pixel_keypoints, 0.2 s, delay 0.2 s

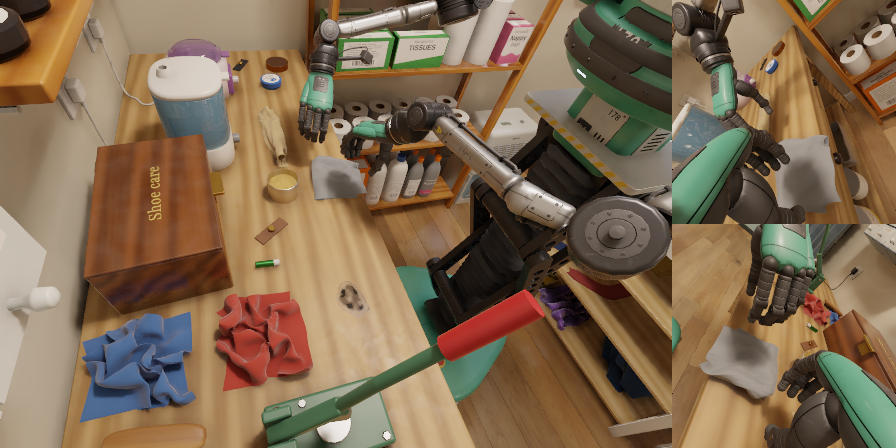R -41 -237 868, -15 65 74, -4 74 -67, 40, tips 15 19 124, 21 75 125, 4 75 125, -13 75 121, -28 77 109. L 66 -146 792, -28 64 72, 55 72 -43, 50, tips 14 -14 124, 21 -79 126, 4 -80 126, -12 -79 122, -27 -81 109. Base. Camera 614, 10 -62 -78

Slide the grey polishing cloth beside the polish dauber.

R492292501490352498483366505t500500500i500500500m500500500r500500500l500500500 L547350460543432469518405461t500500500i500500500m500500500r500500500l500500500 B500500500
